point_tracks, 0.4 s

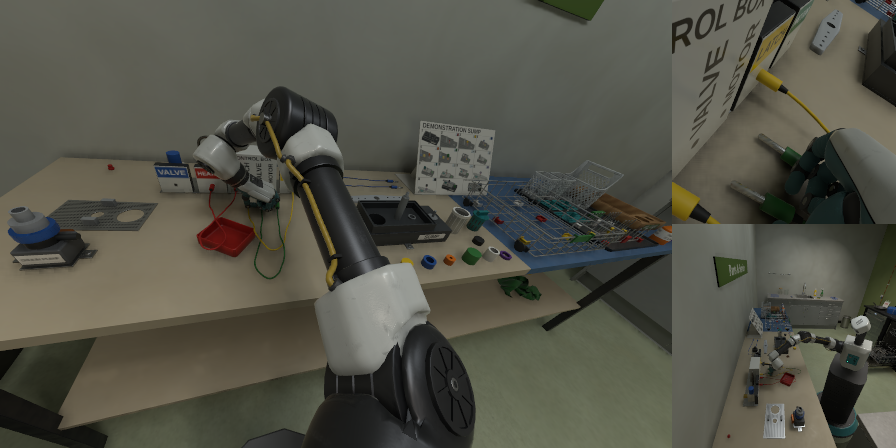R -239 -51 725, -22 65 72, 94 -6 34, 13, tips 17 28 106, 17 67 108, 6 44 74, -10 40 66, -21 39 59. Base. Head -67 34. Camera 448, 17 -77 -61
0: (260.0, 177.3, 0.638)
1: (255.2, 207.3, 0.719)
2: (265.9, 207.0, 0.730)
3: (0.017, 0.028, 0.106)
4: (0.017, 0.067, 0.108)
5: (0.006, 0.044, 0.074)
6: (-0.010, 0.040, 0.066)
7: (-0.021, 0.039, 0.059)
base: (0.000, 0.000, 0.000)
head: (-1.171, 0.593)

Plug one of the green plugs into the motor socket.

0: (259.8, 178.8, 0.640)
1: (255.7, 208.5, 0.722)
2: (265.1, 208.2, 0.732)
3: (0.018, 0.033, 0.107)
4: (0.018, 0.062, 0.108)
5: (0.006, 0.044, 0.075)
